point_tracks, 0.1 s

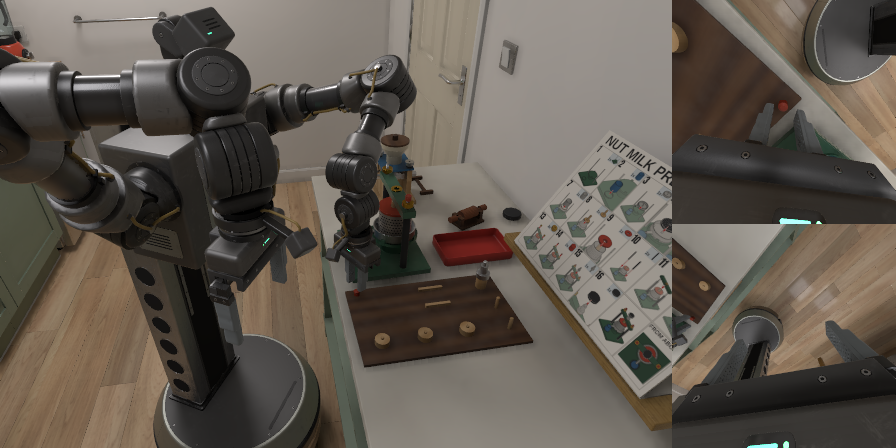R -103 104 602, 2 83 56, -37 53 -76, 110. L 48 136 1072, 2 82 57, -62 -43 65, 30. Base. Camera 768, -2 -83 -56
0: (245.5, 227.2, 0.535)
1: (279.7, 271.3, 0.652)
2: (230.8, 336.6, 0.553)
10: (355.6, 239.7, 1.004)
11: (348.5, 275.1, 1.089)
12: (362.2, 285.9, 1.056)
base: (0.000, 0.000, 0.000)

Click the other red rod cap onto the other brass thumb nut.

0: (245.9, 227.3, 0.535)
1: (280.0, 271.4, 0.652)
2: (231.1, 336.7, 0.553)
10: (356.2, 247.8, 1.017)
11: (349.2, 282.1, 1.102)
12: (362.7, 293.1, 1.069)
